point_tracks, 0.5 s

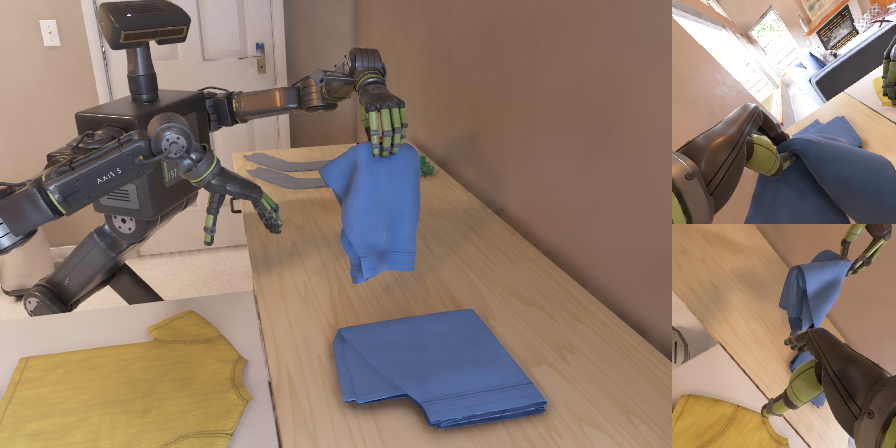R -173 14 1043, 2 91 41, 86 -23 46, 96, tips 15 -12 123, 21 106 124, 4 106 125, -13 107 122, -28 104 102. L 81 -140 1103, 10 99 0, -18 2 98, 4, tips 15 -29 124, 21 -49 125, 4 -48 126, -13 -48 122, -27 -49 110. Base. Camera 1423, -2 -91 -41
0: (233.3, 167.4, 0.995)
1: (208.6, 238.4, 1.016)
2: (268.6, 223.5, 1.070)
3: (0.015, -0.012, 0.123)
4: (0.021, 0.106, 0.124)
5: (0.004, 0.106, 0.125)
6: (-0.013, 0.107, 0.122)
7: (-0.028, 0.104, 0.102)
10: (371.1, 87.3, 1.103)
11: (375.9, 150.7, 1.115)
12: (379.2, 149.0, 1.091)
13: (0.015, -0.029, 0.124)
14: (0.021, -0.049, 0.125)
15: (0.004, -0.048, 0.126)
16: (-0.013, -0.048, 0.122)
17: (-0.027, -0.049, 0.110)
base: (0.000, 0.000, 0.000)

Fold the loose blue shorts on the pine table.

0: (233.3, 167.5, 0.995)
1: (208.6, 238.5, 1.016)
2: (268.6, 223.6, 1.070)
7: (-0.028, 0.105, 0.102)
10: (371.6, 86.4, 1.107)
11: (376.9, 149.4, 1.117)
12: (379.6, 148.0, 1.098)
13: (0.019, -0.065, 0.109)
14: (0.019, -0.028, 0.115)
15: (0.005, -0.036, 0.120)
16: (-0.013, -0.047, 0.122)
base: (0.000, 0.000, -0.006)
